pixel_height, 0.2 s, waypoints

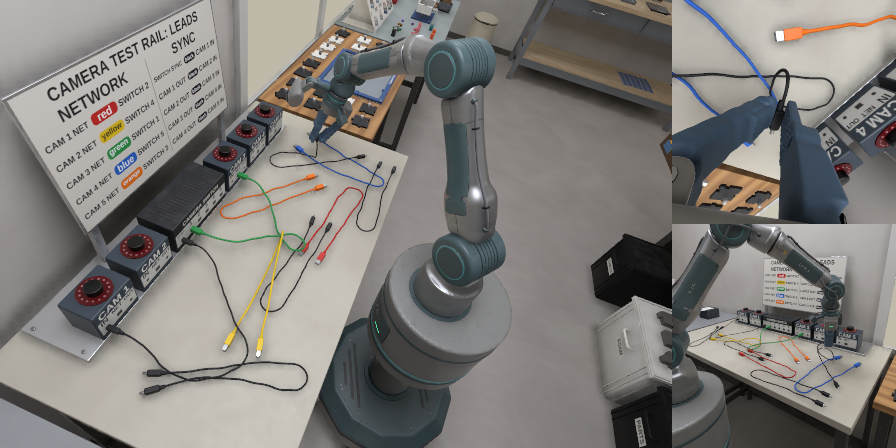R 61 745 1010, -28 96 -2, -95 -28 -15, 11. Base. Camera 842, 13 74 66, 99 -17 0

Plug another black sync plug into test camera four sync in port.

R293143097501434498489 B500500500
